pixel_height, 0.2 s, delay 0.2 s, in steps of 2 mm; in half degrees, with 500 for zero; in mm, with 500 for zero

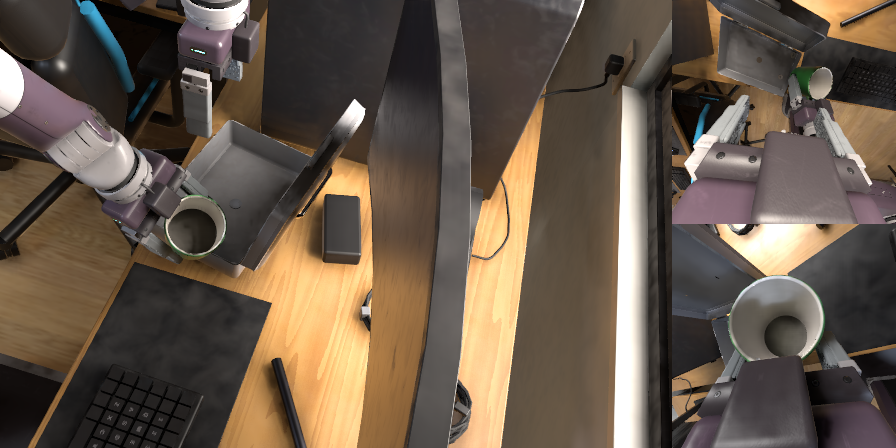R -102 807 576, 51 85 11, -45 37 -82, 78. L -68 614 634, 0 100 0, -26 0 -97, 94. Camera 1695, 10 80 59, 99 -13 0

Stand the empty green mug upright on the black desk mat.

R187257435468489487490 L215096541500500500500
